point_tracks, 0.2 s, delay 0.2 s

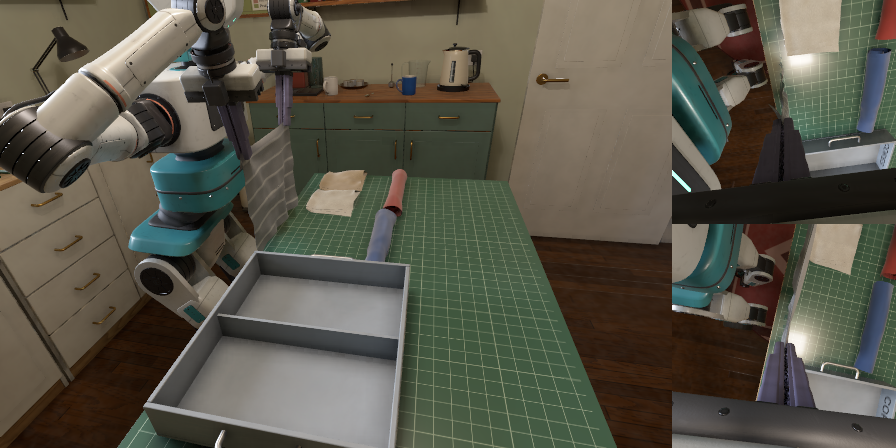R -185 -145 742, 9 70 70, 99 3 -15, 2. L -131 -262 936, -2 97 23, 97 8 -23, 2. Base. Camera 508, -5 -86 -50
0: (225.2, 94.2, 0.658)
1: (237.7, 150.8, 0.744)
2: (248.2, 150.8, 0.741)
10: (283.0, 69.4, 0.908)
11: (287.6, 120.0, 0.933)
12: (279.4, 119.9, 0.938)
base: (0.000, 0.000, 0.000)

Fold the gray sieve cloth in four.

0: (225.2, 94.2, 0.658)
1: (237.4, 150.8, 0.744)
2: (248.5, 150.8, 0.740)
10: (283.1, 69.3, 0.908)
11: (287.9, 120.0, 0.933)
12: (279.2, 119.8, 0.939)
